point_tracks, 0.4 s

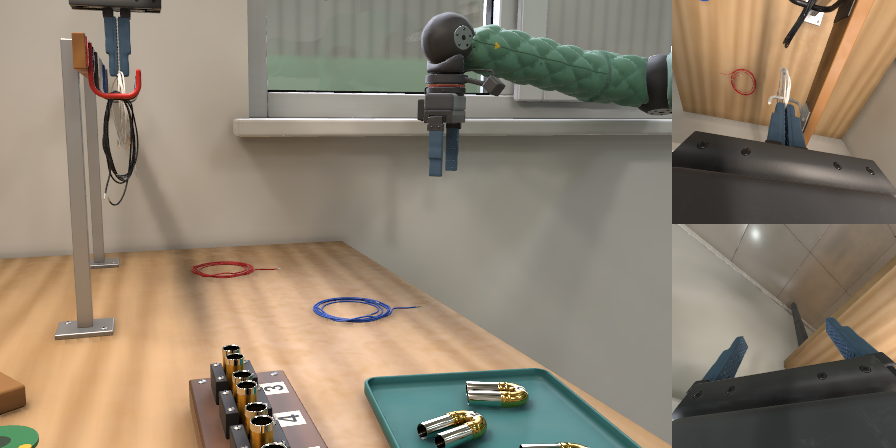R 183 -98 1135, 0 99 17, -37 15 -92, 110. L -283 -204 872, -1 99 17, -96 4 -28, 1. Camera 244, 1 -99 -17
0: (445.1, 93.5, 1.115)
1: (450.9, 162.7, 1.194)
2: (434.0, 168.4, 1.075)
10: (113.8, -30.0, 0.852)
11: (109.6, 66.2, 0.869)
12: (126.8, 66.6, 0.875)

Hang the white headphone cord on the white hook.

0: (445.1, 93.7, 1.115)
1: (450.8, 162.9, 1.195)
2: (433.9, 168.6, 1.076)
10: (113.3, -8.7, 0.865)
11: (103.4, 85.6, 0.881)
12: (132.2, 86.1, 0.891)
